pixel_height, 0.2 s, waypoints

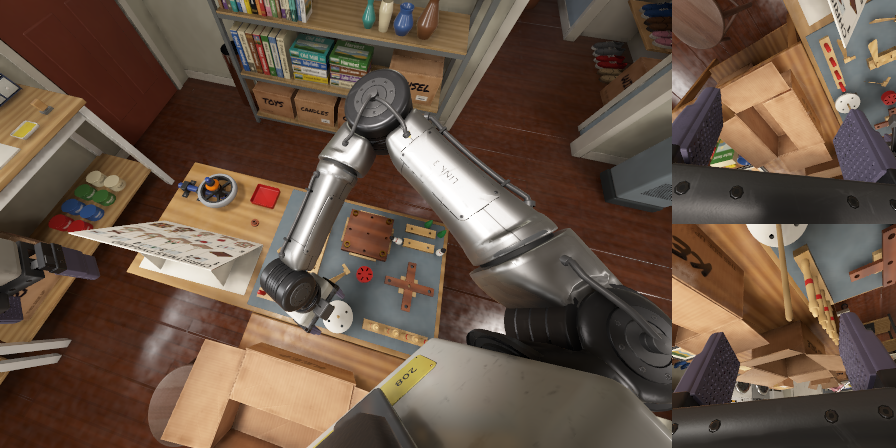R -26 565 12, 34 91 -23, 57 -1 82, 84. L -416 334 37, 0 100 0, 82 0 57, 94. Base. Head -35 68. Camera 836, 0 93 38, 100 0 0

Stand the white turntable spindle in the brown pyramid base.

R328311251500500500464 L047286502 B500500500
